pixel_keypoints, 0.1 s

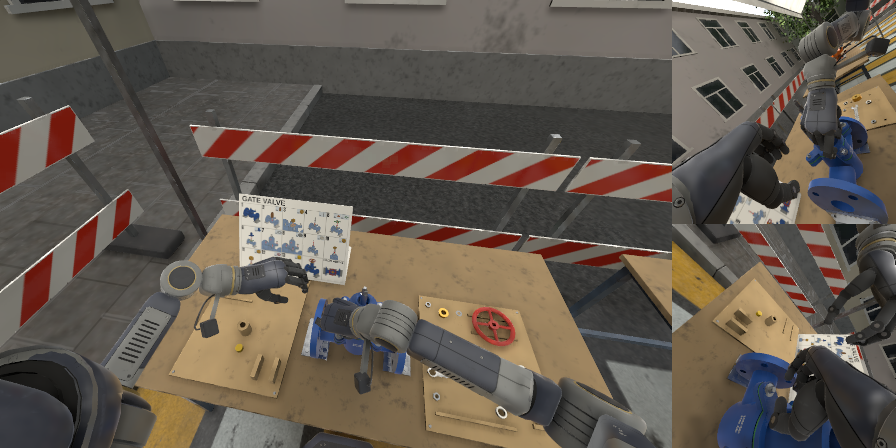R 9 266 646, 10 50 86, -94 -24 24, 14, tips 17 26 106, 17 68 108, 7 43 73, -10 39 62, -22 39 56. L -102 165 611, 43 53 73, -84 53 11, 40, tips 15 -19 124, 21 -74 125, 4 -74 125, -12 -75 122, -28 -77 109. Base. Camera 1566, 0 -71 -70

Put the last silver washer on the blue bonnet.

R498642496509658496496651496t500500500i500500500m500500501r500500501l500500501 L425573500445612501468591499t500500499i500500500m500500500r500500500l500500500 B500500500
